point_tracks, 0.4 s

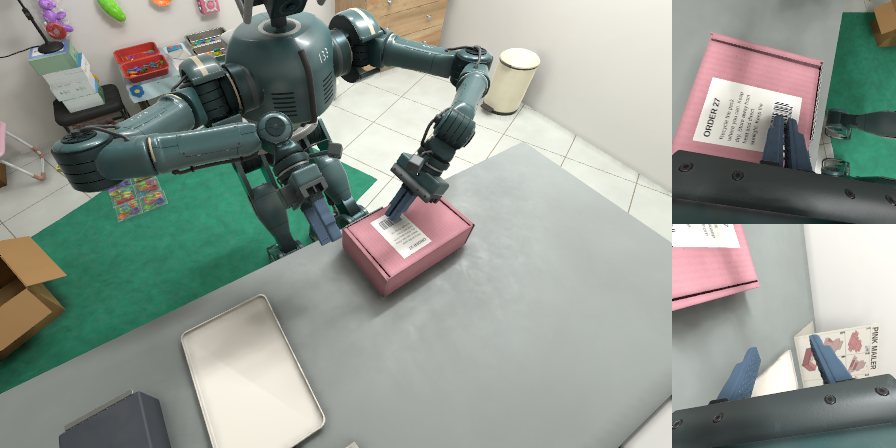R -13 21 600, 47 88 0, 28 -15 -95, 60. L 125 -23 729, -47 75 47, -55 -66 51, 4. Base. Camera 661, -2 -61 -79
0: (296.7, 175.9, 0.599)
1: (322.3, 237.3, 0.638)
2: (334.1, 232.1, 0.561)
10: (425.1, 167.2, 0.673)
11: (388.8, 209.0, 0.735)
12: (395.8, 216.1, 0.723)
base: (0.000, 0.000, 0.000)

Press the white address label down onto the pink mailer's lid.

0: (296.7, 175.7, 0.599)
1: (322.3, 237.2, 0.637)
2: (334.1, 232.0, 0.561)
10: (444.4, 134.1, 0.638)
11: (399.1, 175.9, 0.709)
12: (418.1, 193.3, 0.679)
